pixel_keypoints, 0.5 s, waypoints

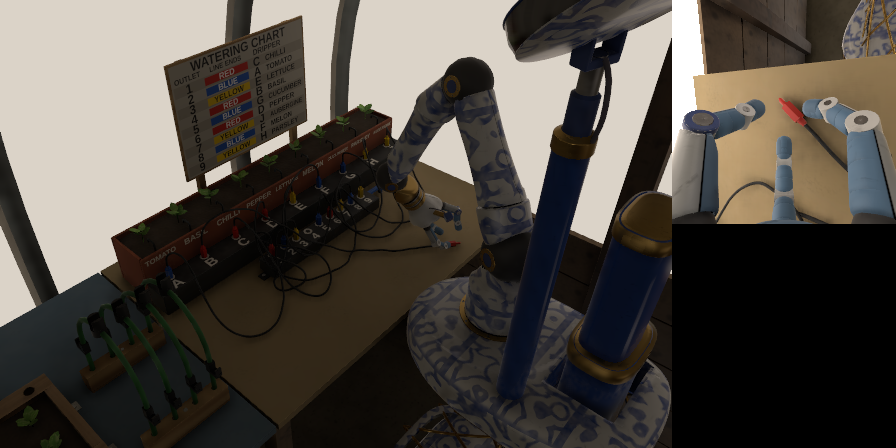R 285 24 1569, 62 54 57, -76 59 27, 44, tips 0 -30 146, 26 15 147, -26 15 147. Base. Camera 1037, -1 -79 -62

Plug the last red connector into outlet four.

R587483514620515512605530510t500507500i493496500m509495500 B500500500
